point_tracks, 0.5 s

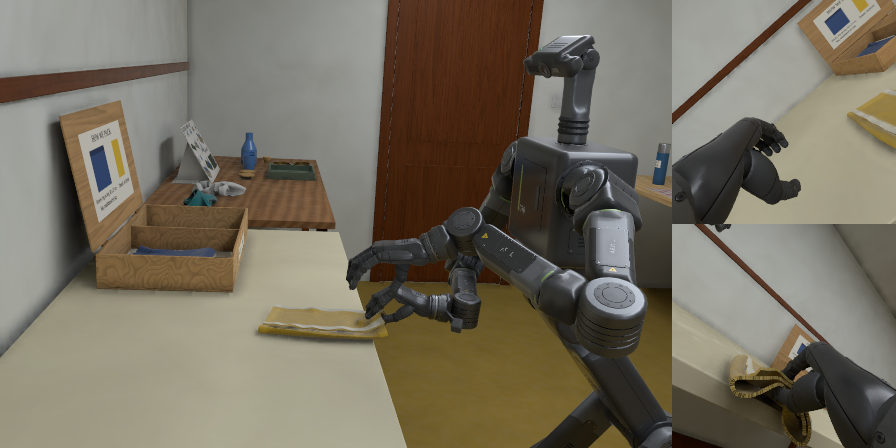R 86 218 1608, -86 49 16, -52 -84 -19, 3, tips 17 34 126, 22 52 126, 9 53 126, -13 48 122, -28 49 109. L 65 126 1318, -46 85 26, 88 48 2, 50, tips 15 -14 125, 21 -79 125, 4 -79 125, -12 -80 121, -27 -82 109. Base. Camera 1447, 5 -97 -24
0: (415.4, 290.9, 1.589)
1: (373.7, 319.0, 1.610)
2: (368.7, 311.0, 1.606)
3: (0.017, 0.034, 0.126)
4: (0.022, 0.052, 0.126)
5: (0.009, 0.053, 0.126)
6: (-0.013, 0.048, 0.122)
7: (-0.028, 0.049, 0.109)
10: (398.8, 235.9, 1.287)
11: (384.4, 296.5, 1.318)
12: (352.9, 279.4, 1.317)
13: (0.015, -0.014, 0.125)
14: (0.021, -0.079, 0.125)
15: (0.004, -0.079, 0.125)
16: (-0.012, -0.080, 0.121)
17: (-0.027, -0.082, 0.109)
base: (0.000, 0.000, 0.000)

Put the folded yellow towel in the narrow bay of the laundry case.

0: (409.3, 277.5, 1.584)
1: (367.9, 306.4, 1.605)
2: (363.4, 299.6, 1.601)
3: (0.022, 0.082, 0.099)
4: (0.018, 0.025, 0.112)
5: (0.005, 0.038, 0.118)
6: (-0.012, 0.048, 0.122)
7: (-0.027, 0.049, 0.109)
10: (398.8, 235.9, 1.287)
11: (384.4, 296.4, 1.318)
12: (352.9, 279.4, 1.317)
13: (0.015, -0.014, 0.124)
15: (0.004, -0.080, 0.125)
